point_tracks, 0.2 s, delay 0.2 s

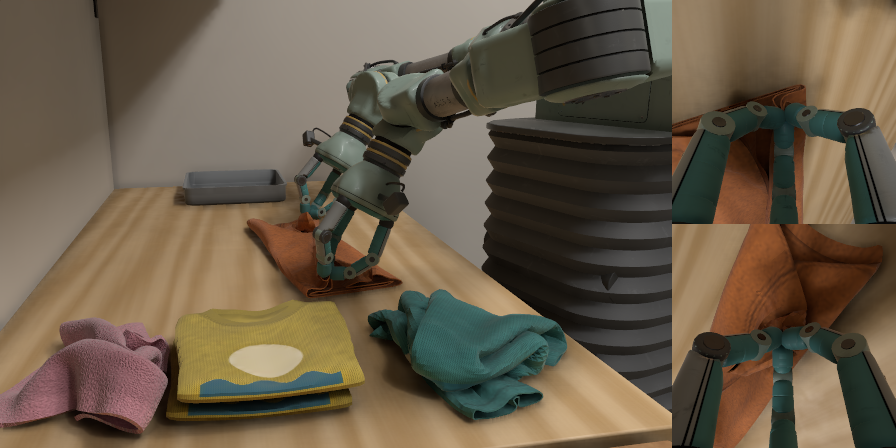R -44 -20 1100, -49 87 1, 79 44 42, 0, tips 0 -9 143, 7 2 141, -8 3 142. L -8 61 820, -45 89 4, -58 -26 -77, 0, tips 0 9 143, 5 -5 141, -6 -3 141. Base. Camera 289, 0 -97 -24
0: (343.6, 151.9, 1.098)
1: (305.1, 208.7, 1.096)
2: (314.4, 213.9, 1.104)
3: (0.000, -0.009, 0.143)
4: (0.007, 0.002, 0.141)
5: (-0.008, 0.003, 0.142)
10: (370.3, 187.7, 0.815)
11: (324.0, 268.0, 0.812)
12: (333.0, 271.1, 0.827)
13: (0.000, 0.009, 0.143)
14: (0.005, -0.005, 0.141)
15: (-0.006, -0.003, 0.141)
base: (0.000, 0.000, 0.000)

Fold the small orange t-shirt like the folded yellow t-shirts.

0: (345.7, 155.7, 1.102)
1: (301.8, 209.2, 1.093)
2: (321.0, 220.2, 1.111)
3: (0.000, 0.012, 0.128)
4: (-0.019, -0.011, 0.120)
5: (0.020, -0.012, 0.119)
10: (372.3, 189.8, 0.816)
11: (320.3, 267.7, 0.804)
12: (339.1, 274.5, 0.837)
13: (0.000, -0.013, 0.128)
14: (-0.019, 0.011, 0.120)
15: (0.020, 0.011, 0.118)
